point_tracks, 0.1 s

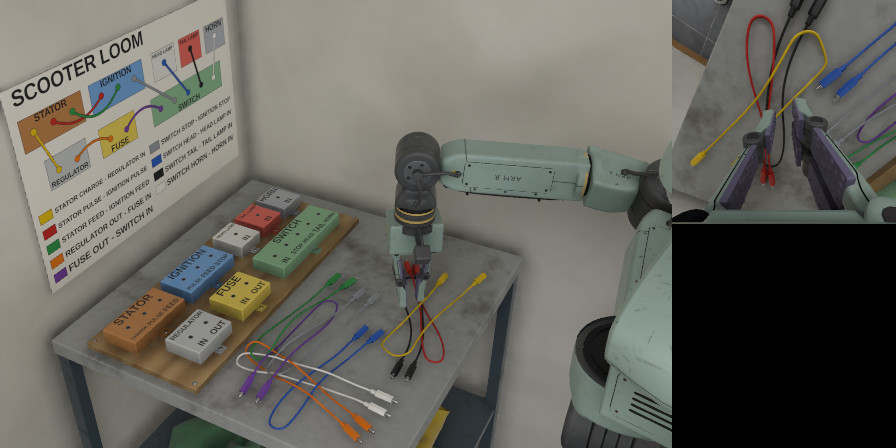R 124 110 1312, 1 83 56, -100 5 -6, 17. Base. Camera 892, -1 -83 -56
0: (412.9, 229.9, 1.245)
1: (420.8, 288.8, 1.314)
2: (398.5, 290.1, 1.311)
base: (0.000, 0.000, 0.000)

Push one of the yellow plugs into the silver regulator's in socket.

0: (419.9, 221.6, 1.261)
1: (428.2, 280.8, 1.328)
2: (405.9, 280.1, 1.331)
